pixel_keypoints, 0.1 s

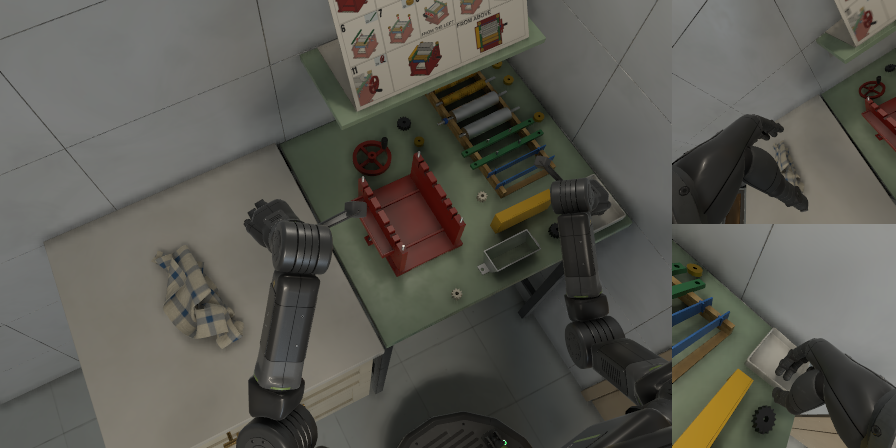R 560 -37 1398, 3 42 91, 85 -49 20, 17, tips 15 31 124, 23 62 126, 6 62 125, -10 40 66, -21 39 60. L -83 27 1027, 3 42 91, 54 76 -37, 96, tips 15 12 123, 21 -106 124, 4 -106 125, -13 -107 122, -28 -104 102. Base. Camera 1329, -3 -42 -91

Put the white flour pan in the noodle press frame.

R756438504730480504745468504t500500500i500501500m500500500l500500499 L443476500468561500434484500 B500500500
